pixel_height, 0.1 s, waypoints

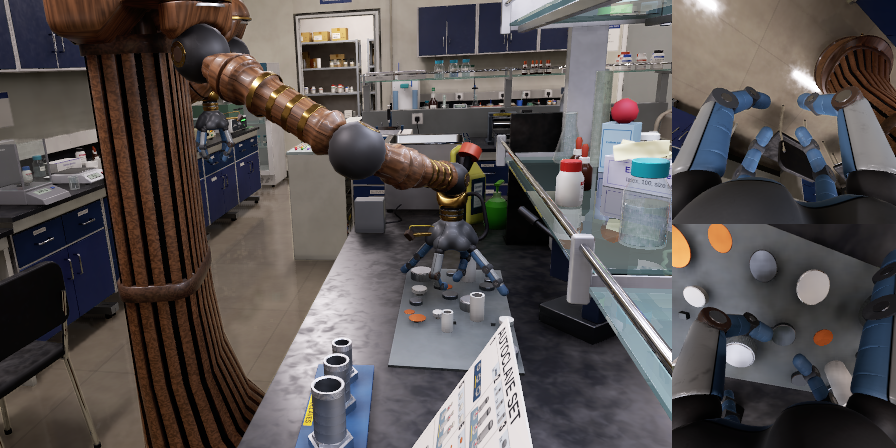R 274 566 1357, -1 100 0, 64 0 77, 46, tips 0 -33 163, 142 0 161, 0 33 163, -146 0 157. L -482 323 2151, 0 100 0, 92 0 -38, 60, tips 0 40 179, 39 0 178, 0 -39 178, -39 0 178. Base. Camera 606, -1 27 96, 100 4 0

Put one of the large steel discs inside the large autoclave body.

R450286035500500500501t500500501i503500496m500500500r500500501 L215156283500500500499t500500500i500500500m500500500r500500500 B500500500
